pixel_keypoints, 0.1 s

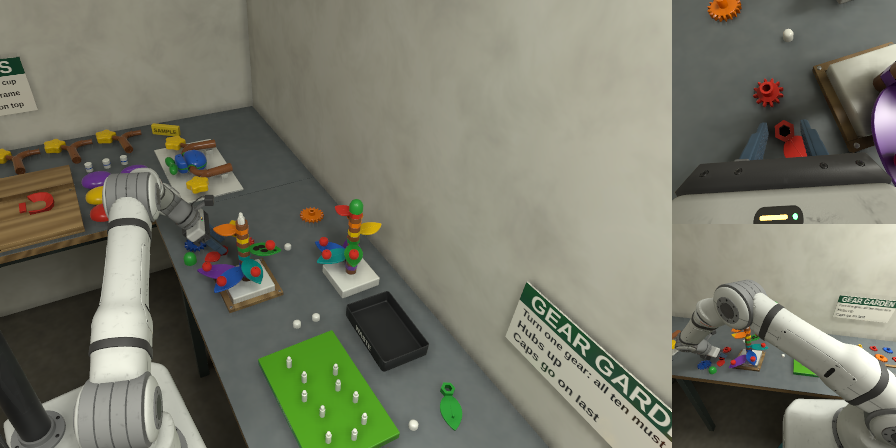R -339 59 1512, 53 56 63, 25 61 -75, 46. Base. Camera 1037, 4 -78 -62

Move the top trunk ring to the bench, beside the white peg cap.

R354479477383504479385525478 B500500500
